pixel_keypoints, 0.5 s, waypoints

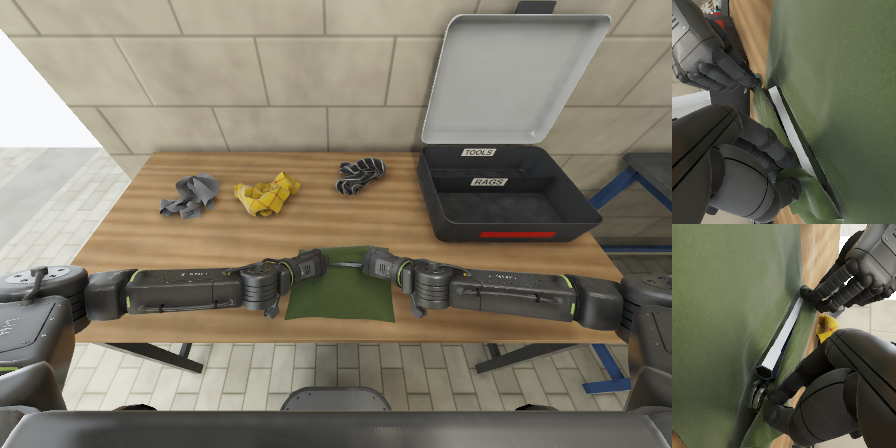R 101 95 645, 9 -12 99, -99 -11 8, 0, tips 12 35 103, 14 47 105, 5 38 53, -9 36 47, -18 36 43. L -58 98 643, -7 -12 99, -99 9 -6, 0, tips 13 -37 102, 19 -49 104, 5 -48 104, -9 -36 47, -18 -35 42. Base. Head 0 52. Camera 604, 0 -61 -79

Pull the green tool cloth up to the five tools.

R541588487541560488534559488t502512495i502488495m500500500r500500500l500500500 L477589491473561491481560491t501491496i500506498m500505498r500500500l501501501 B500500500
